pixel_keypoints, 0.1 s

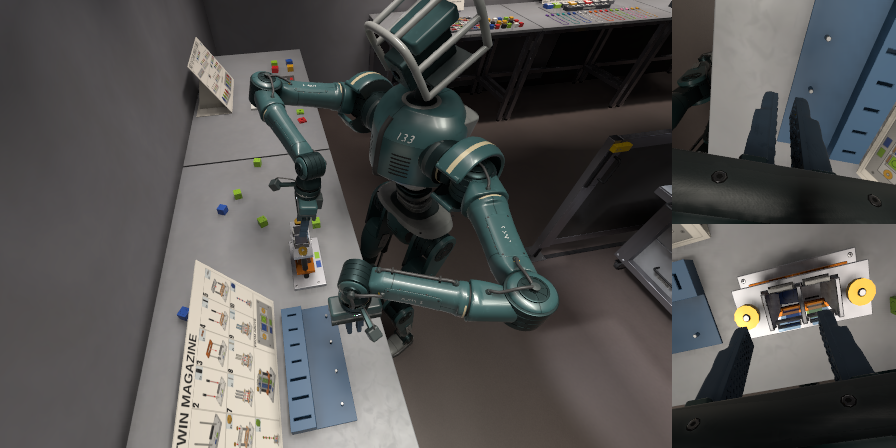R -99 3 946, -18 69 70, -18 -72 67, 54. L 43 247 784, 2 68 73, -98 15 -11, 12. Base. Camera 919, -1 -67 -74

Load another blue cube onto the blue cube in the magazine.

R478450498468510493466483493 B500500500
